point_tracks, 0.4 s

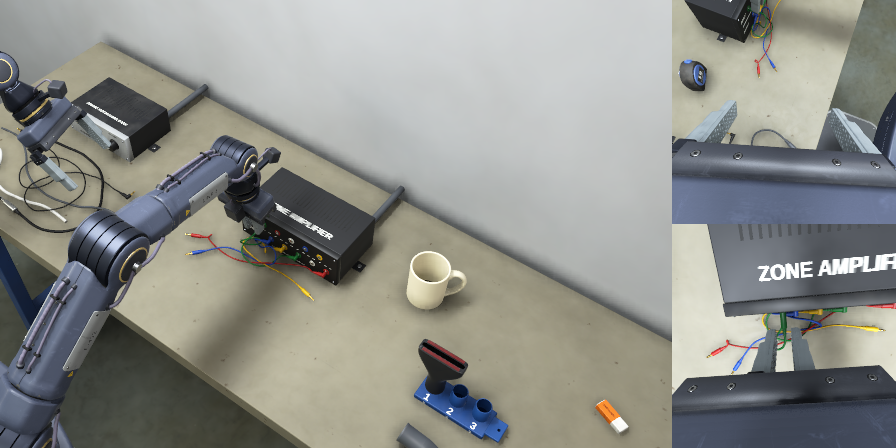R -167 2 1494, 7 53 84, 82 46 -35, 16. L -473 -116 1391, 55 68 49, -32 71 -62, 110. Camera 1233, 3 -65 -76
0: (242.4, 190.3, 1.392)
1: (245.9, 219.7, 1.500)
2: (259.8, 227.8, 1.487)
10: (38.6, 114.6, 1.332)
11: (67.1, 185.2, 1.350)
12: (103.8, 140.0, 1.431)

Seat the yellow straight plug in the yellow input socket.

0: (237.5, 191.5, 1.378)
1: (241.2, 221.2, 1.486)
2: (255.2, 229.5, 1.473)
10: (38.6, 114.7, 1.332)
11: (67.1, 185.3, 1.350)
12: (103.8, 140.1, 1.431)
